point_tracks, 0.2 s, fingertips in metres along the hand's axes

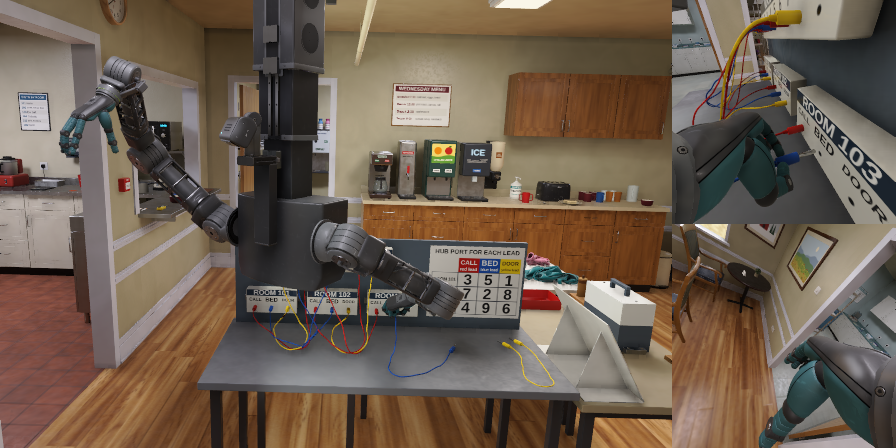R -612 -188 1255, -3 98 19, -55 15 -82, 96, tips 15 -12 123, 21 106 124, 4 106 125, -13 107 122. L 230 359 1952, -1 76 65, 100 3 -1, 2, tips 17 -36 106, 18 -60 107, 6 -45 63, -10 -43 56. Base. Camera 812, 3 -98 -19
0: (89.3, 99.5, 1.232)
1: (113.6, 147.9, 1.303)
2: (70.0, 149.0, 1.207)
3 thumb: (0.015, -0.012, 0.123)
4 index: (0.021, 0.106, 0.124)
5 middle: (0.004, 0.106, 0.125)
6 ring: (-0.013, 0.107, 0.122)
10: (396.3, 294.0, 1.874)
11: (396.3, 314.5, 1.952)
12: (390.8, 314.3, 1.952)
13 thumb: (0.017, -0.036, 0.106)
14 index: (0.018, -0.060, 0.107)
15 middle: (0.006, -0.045, 0.063)
16 ring: (-0.010, -0.043, 0.056)
base: (0.000, 0.000, 0.000)

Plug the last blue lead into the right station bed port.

10: (396.3, 294.7, 1.877)
11: (396.0, 315.1, 1.954)
12: (390.9, 315.0, 1.955)
13 thumb: (0.020, -0.054, 0.094)
14 index: (0.023, -0.041, 0.093)
15 middle: (0.007, -0.045, 0.063)
16 ring: (-0.010, -0.042, 0.056)
